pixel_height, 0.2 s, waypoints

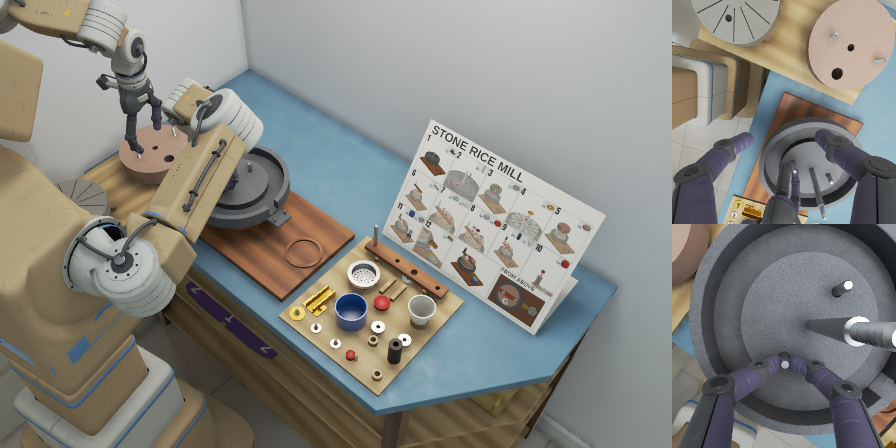R -264 1098 1037, 3 98 20, 100 -1 -9, 5, tips 0 -10 146, 0 11 147. L -407 972 1067, -1 100 0, 30 0 95, 61, tips 0 39 146, 0 -39 146. Base. Camera 1229, 0 77 64, 100 0 0

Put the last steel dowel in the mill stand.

R219186127500500500495t500507498i500489496 L147135258500500500501t500500500i500501500 B500500500
